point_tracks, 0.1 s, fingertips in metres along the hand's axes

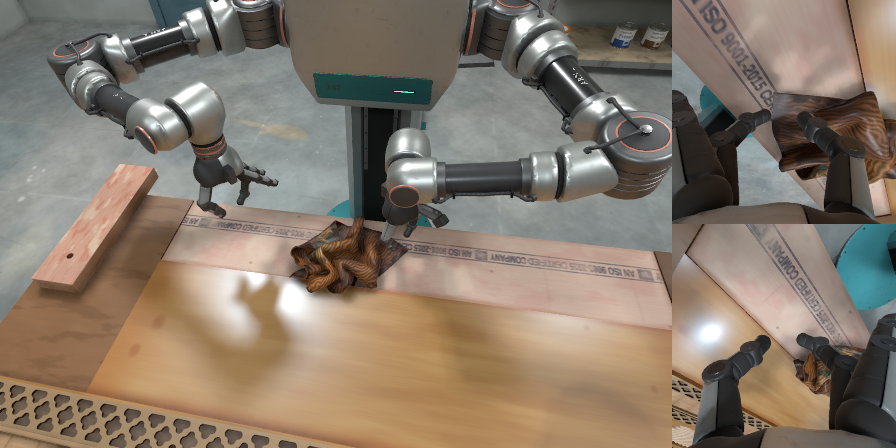R -221 -40 880, 5 65 76, 72 -55 42, 29, tips 0 -25 145, 23 101 131, 0 22 146, -23 101 131. L 140 30 912, 6 64 76, -71 57 -42, 29, tips 0 24 145, 23 -102 130, 0 -23 147, -23 -102 130. Base. Camera 1456, -6 -65 -76
0: (214.2, 160.1, 0.789)
1: (219.9, 210.0, 0.870)
2: (239.4, 197.6, 0.890)
3 thumb: (0.000, -0.025, 0.145)
4 index: (0.023, 0.101, 0.131)
5 middle: (0.000, 0.022, 0.146)
6 ring: (-0.023, 0.101, 0.131)
10: (403.1, 198.8, 0.820)
11: (392.2, 243.5, 0.901)
12: (406.8, 230.3, 0.922)
13 thumb: (0.000, 0.024, 0.145)
14 index: (0.023, -0.102, 0.130)
15 middle: (0.000, -0.023, 0.147)
16 ring: (-0.023, -0.102, 0.130)
base: (0.000, 0.000, 0.000)

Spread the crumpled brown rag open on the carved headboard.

0: (214.2, 160.2, 0.789)
1: (219.8, 210.1, 0.869)
2: (239.5, 197.5, 0.890)
3 thumb: (0.000, -0.025, 0.144)
4 index: (0.023, 0.103, 0.129)
5 middle: (0.000, 0.023, 0.146)
6 ring: (-0.023, 0.103, 0.129)
10: (397.8, 206.1, 0.838)
11: (387.5, 249.6, 0.919)
12: (402.2, 236.6, 0.940)
13 thumb: (0.000, 0.025, 0.145)
14 index: (0.023, -0.103, 0.129)
15 middle: (0.000, -0.023, 0.146)
16 ring: (-0.023, -0.103, 0.129)
